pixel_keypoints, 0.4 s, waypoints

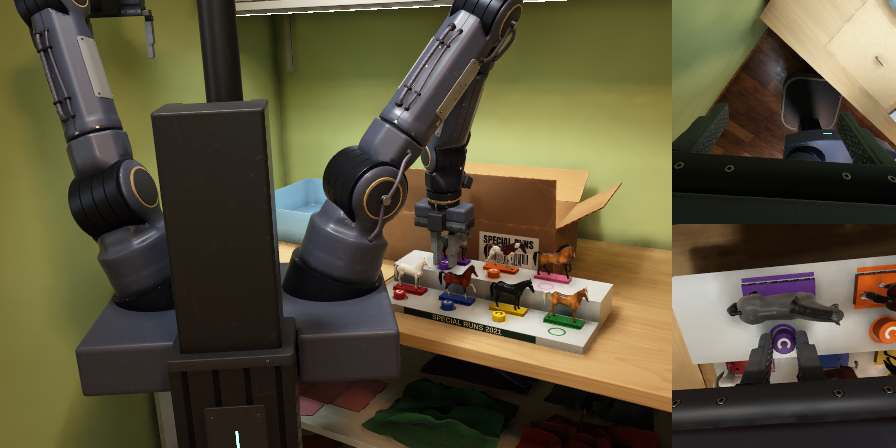R 223 73 1378, 7 94 34, 83 13 -54, 23. L -444 -353 1395, 4 95 30, 100 -5 3, 110. Base. Camera 565, -4 -95 -30

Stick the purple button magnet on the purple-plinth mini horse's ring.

R606469500596549502619555498 L278155500 B500500500
